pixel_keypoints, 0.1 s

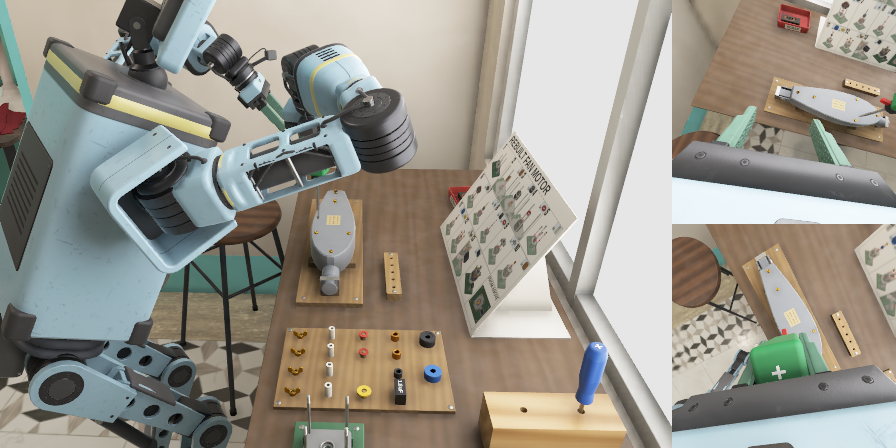R -37 -155 1211, 10 67 74, 95 15 -26, 42. L -134 -261 1404, 63 66 40, 2 50 -87, 75. Base. Camera 716, 0 -87 -49

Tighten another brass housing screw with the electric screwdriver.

R479309523476375520498379522 L412288500 B500500500
